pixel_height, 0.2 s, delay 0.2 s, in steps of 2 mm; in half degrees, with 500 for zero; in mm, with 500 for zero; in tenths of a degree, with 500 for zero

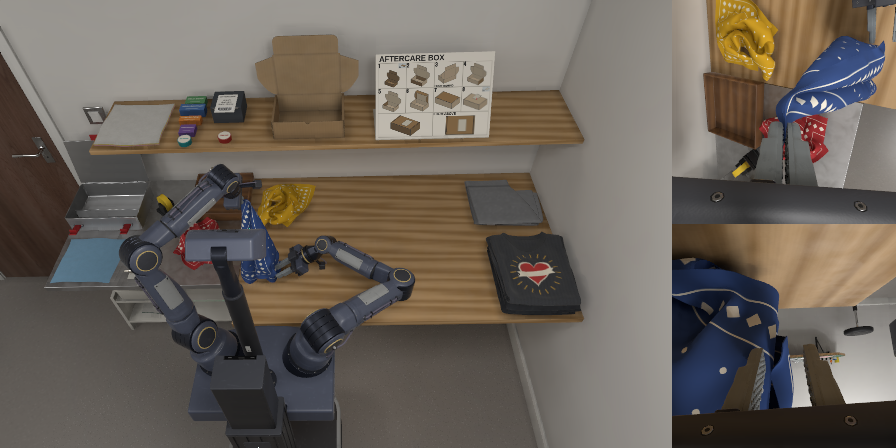R -267 1543 1117, -84 53 -13, 16 0 -99, 32. L -361 1188 1157, 1 88 47, -2 47 -88, 2. Base. Camera 2449, -2 75 66, 100 3 0

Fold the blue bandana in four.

R274272448500500500500 L239199631500500500499 B500500500
